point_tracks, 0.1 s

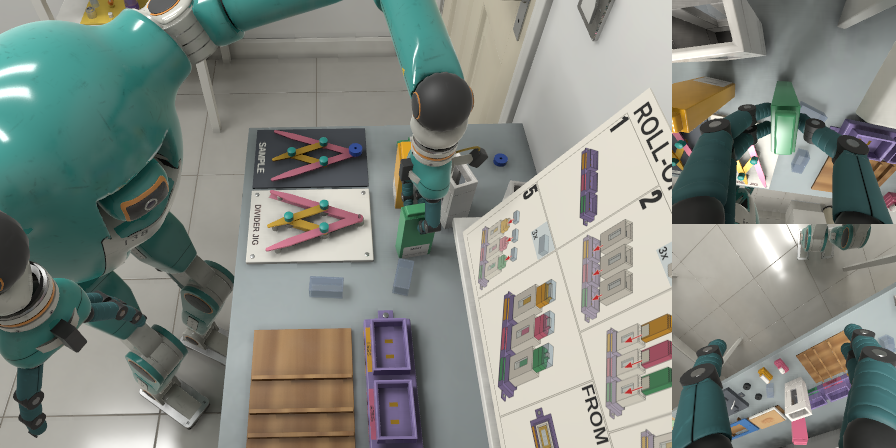R -280 158 642, 1 58 81, 49 -71 50, 126, tips 0 -75 146, 12 74 147, -12 74 147. L 131 -13 894, 0 58 81, 19 80 -57, 21, tips 0 20 145, 12 -19 146, -12 -19 146. Base. Camera 823, -1 -58 -81
0: (38.8, 316.3, 0.544)
1: (35.4, 422.4, 0.605)
2: (128.5, 312.8, 0.679)
3: (0.000, -0.075, 0.146)
4: (0.012, 0.074, 0.147)
5: (-0.012, 0.074, 0.147)
10: (429.2, 163.4, 0.797)
11: (422.8, 225.5, 0.882)
12: (415.4, 204.5, 0.906)
13: (0.000, 0.020, 0.145)
14: (0.012, -0.019, 0.146)
15: (-0.012, -0.019, 0.146)
base: (0.000, 0.000, 0.000)

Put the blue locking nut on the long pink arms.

0: (38.9, 316.4, 0.544)
1: (35.4, 422.5, 0.605)
2: (128.5, 312.9, 0.679)
10: (429.2, 163.2, 0.796)
11: (423.4, 226.8, 0.880)
12: (415.0, 202.8, 0.907)
13: (0.000, 0.023, 0.145)
14: (0.012, -0.022, 0.147)
15: (-0.012, -0.022, 0.146)
